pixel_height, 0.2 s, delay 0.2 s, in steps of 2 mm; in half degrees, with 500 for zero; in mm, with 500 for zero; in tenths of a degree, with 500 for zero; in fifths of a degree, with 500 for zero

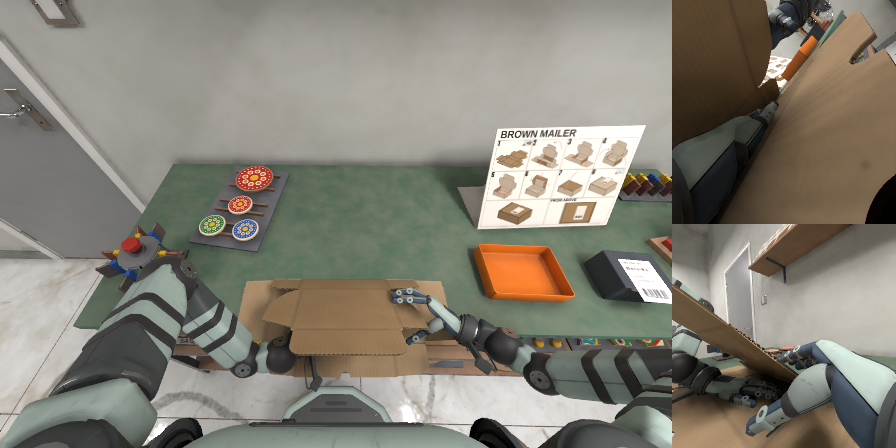R 150 590 193, -91 41 -8, -27 -44 86, 81, tips 13 -11 103, 18 80 106, 3 89 106, -10 90 102. L 21 715 214, 35 90 28, -69 44 -57, 25, tips 47 -87 63, 23 -120 81, 4 -129 85, -15 -122 82. Base. Head 0 52. Camera 1470, 0 79 61, 100 0 0

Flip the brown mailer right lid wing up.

R401290460472512503500t500500500i500498500m500500500r500500500 L342326370500501500486t499500500i500505505m500506507r500504504 B500500500 E500499
